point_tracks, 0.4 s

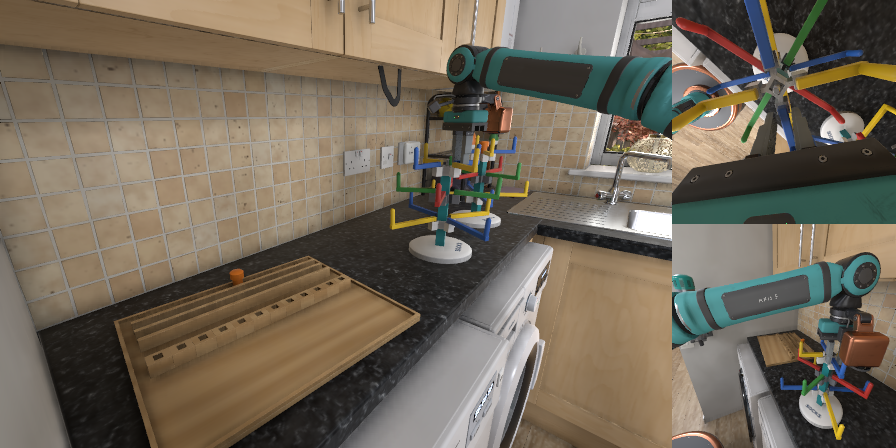R 328 -170 836, 3 95 32, -34 -30 89, 22. Base. Camera 363, -2 -95 -31
0: (464.2, 110.1, 0.797)
1: (464.9, 159.3, 0.817)
2: (454.1, 157.5, 0.855)
base: (0.000, 0.000, 0.000)

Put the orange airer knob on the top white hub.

0: (464.8, 100.3, 0.789)
1: (465.7, 150.3, 0.809)
2: (454.5, 148.9, 0.846)
